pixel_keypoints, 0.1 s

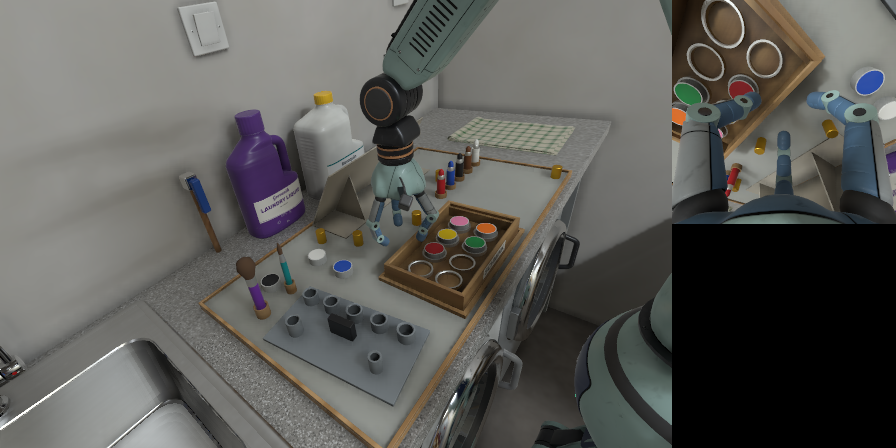R 124 13 667, 16 82 54, -85 -16 49, 59, tips 0 -38 146, 33 19 146, -32 19 147. Base. Camera 475, -15 -82 -55

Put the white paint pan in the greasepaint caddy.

R531429518559515517518507514t500499500i500500500m499500500
